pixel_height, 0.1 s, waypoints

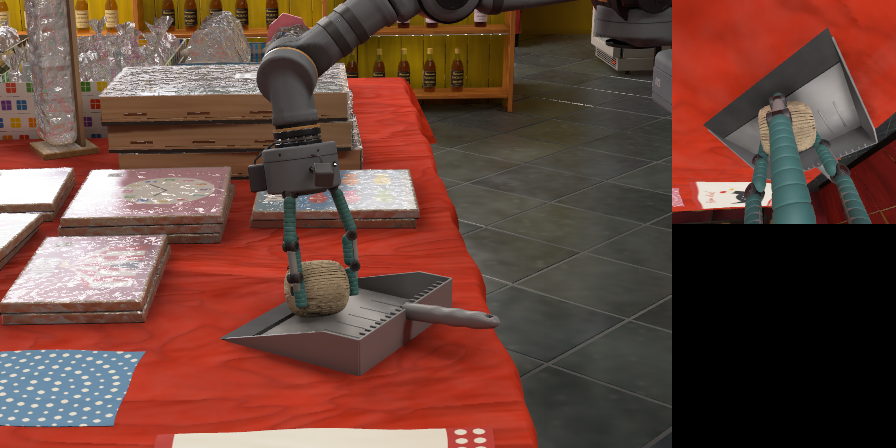R -32 552 1412, 11 97 -22, 46 14 88, 78. Camera 589, 0 31 95, 100 1 0

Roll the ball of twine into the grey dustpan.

R327295037500474502500
